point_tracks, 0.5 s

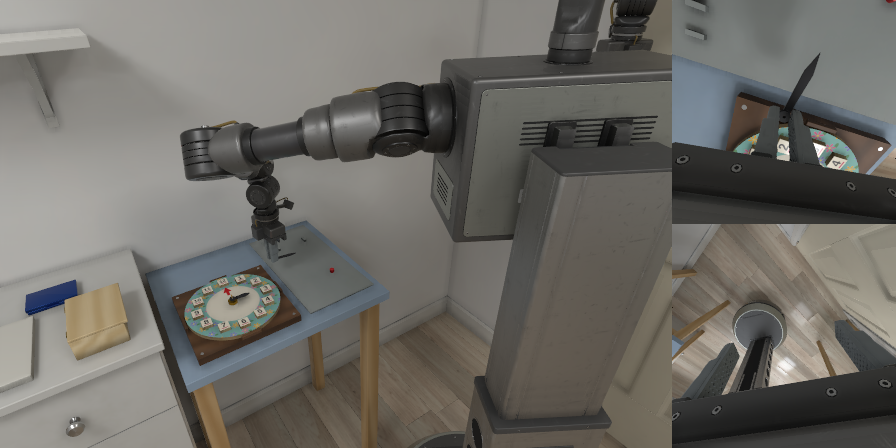R 712 -346 1068, 4 86 50, 100 -5 1, 110. L -184 93 1194, 4 86 51, 62 38 -69, 12. Camera 755, -4 -86 -50
0: (624.8, 38.8, 1.007)
1: (585.3, 90.5, 1.067)
2: (635.3, 88.1, 1.068)
10: (266.4, 219.1, 1.133)
11: (274.4, 257.5, 1.183)
12: (268.7, 252.6, 1.205)

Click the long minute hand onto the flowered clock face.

0: (624.7, 38.8, 1.007)
1: (585.2, 90.5, 1.067)
2: (635.3, 88.1, 1.068)
10: (250.0, 228.9, 1.088)
11: (259.7, 266.3, 1.146)
12: (253.0, 265.5, 1.150)
